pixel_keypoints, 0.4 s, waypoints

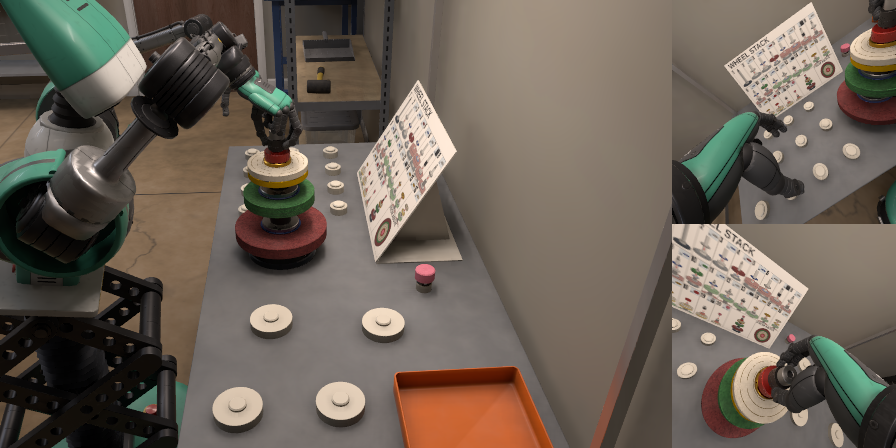R -120 -169 1254, 0 84 54, 99 9 -13, 28, tips 14 25 124, 24 68 125, 6 68 125, -10 42 56, -22 42 51. L -220 -274 1515, -1 92 38, -100 -2 3, 80, tips 15 1 124, 24 -94 125, 6 -95 125, -10 -40 66, -22 -39 59. Base. Camera 1574, 0 -85 -53

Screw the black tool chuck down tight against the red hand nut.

R438287500427374498454374502t500499500i501502500m500503500r500500500l500500500 L407256500391331500429332500t500500500i500500500m500500500r500500500l500500500 B500500500
